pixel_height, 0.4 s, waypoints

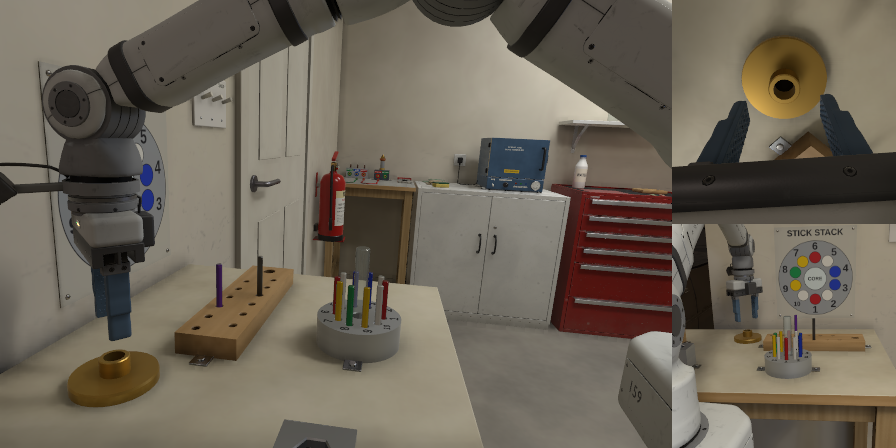R -239 202 424, 1 100 1, -64 0 77, 58. Camera 283, 1 20 98, 100 -5 0

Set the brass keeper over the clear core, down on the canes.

R113360027500500501500
